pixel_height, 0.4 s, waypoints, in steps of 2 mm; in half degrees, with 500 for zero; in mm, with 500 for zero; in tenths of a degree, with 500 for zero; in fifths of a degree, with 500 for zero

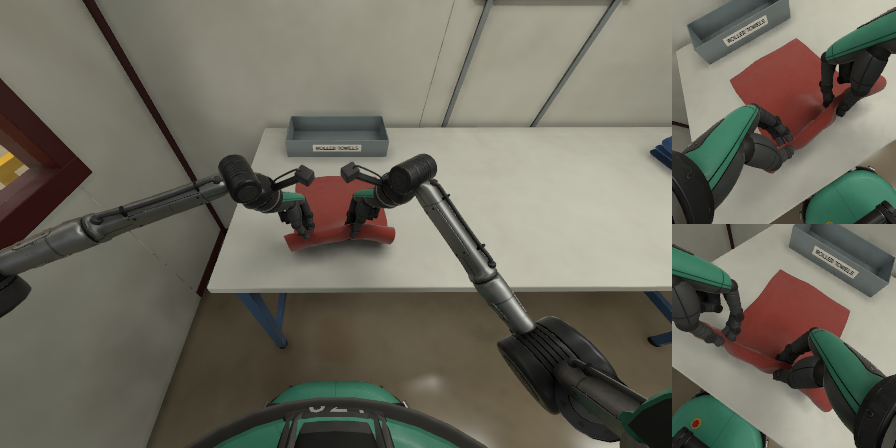R 42 452 355, -27 91 -31, -19 26 95, 0, tips 16 37 126, 27 52 126, 9 53 126, -10 43 56, -22 42 51. L -70 449 344, 29 91 -29, -15 -26 -96, 2, tips 16 -38 123, 23 -56 124, 6 -56 124, -10 -43 56, -22 -42 51. Base. Head 0 46. Camera 1340, 0 77 64, 100 0 0

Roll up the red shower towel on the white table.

R352229445499499500499t501531487i494486494m497486492r500499500l500500501 L306232446499500500498t502481492i498509497m499508496r500501501l500500500 B500500500
